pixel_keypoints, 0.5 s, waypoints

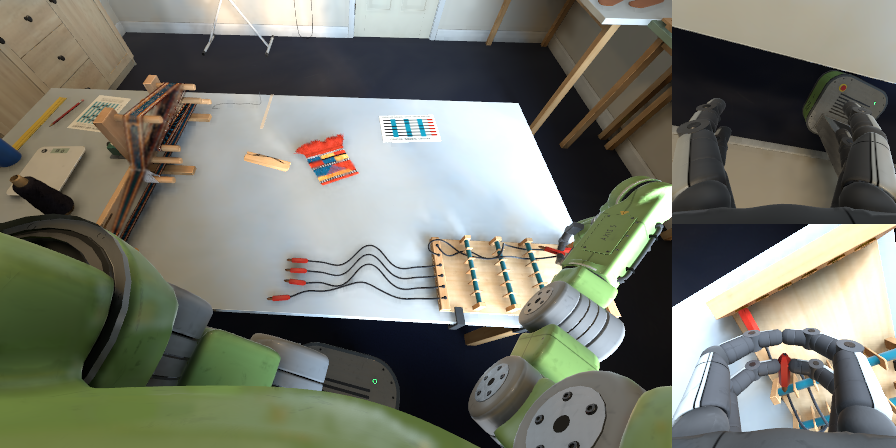R 612 86 721, 14 52 84, -45 79 -41, 0, tips 18 -7 131, 18 5 131, -18 12 130, -18 -12 131. L -470 233 607, 0 51 86, 99 -13 7, 126, tips 18 74 147, 18 -74 147, -18 -74 147, -18 74 147. Base. Camera 1462, 0 -51 -86

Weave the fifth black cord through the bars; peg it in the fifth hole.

R766521486729546493722550501t500502498i500496497m500496498r500504498 L248636500324646500256661499 B500500500
